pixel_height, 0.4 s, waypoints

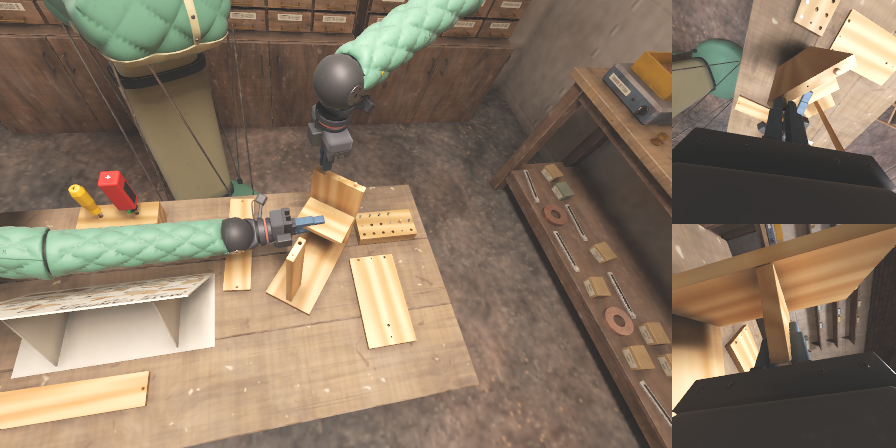R 51 710 427, 97 0 25, 0 -100 0, 16. L 51 561 495, 0 100 0, 35 0 -94, 6. Base. Camera 868, 11 85 51, 99 -13 0

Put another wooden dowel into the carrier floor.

R318222158500500500484 L324166291500500500494 B500500500
